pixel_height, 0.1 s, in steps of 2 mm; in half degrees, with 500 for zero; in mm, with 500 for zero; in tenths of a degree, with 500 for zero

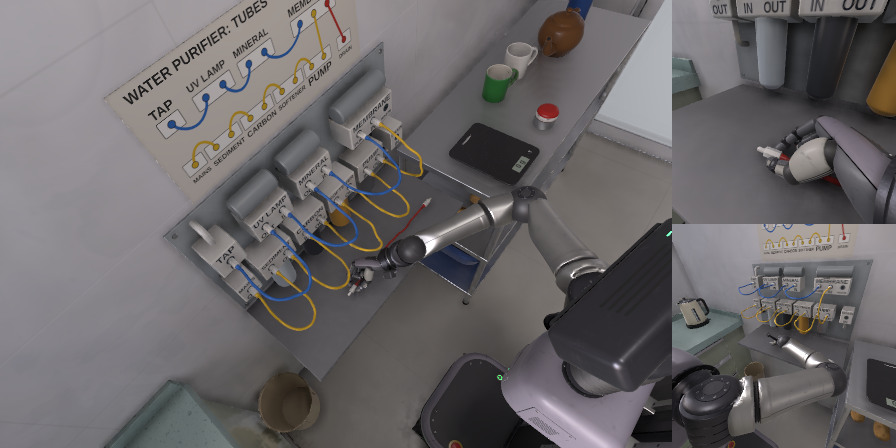R -92 977 385, -43 71 -56, -79 0 61, 3, tips 15 29 103, 14 51 104, 6 37 54, -9 35 49. Base. Camera 1786, -13 85 51, 99 15 0

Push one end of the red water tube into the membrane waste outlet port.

R354285407500500500501t500499500i500501500m500500501r500499502 B500500500
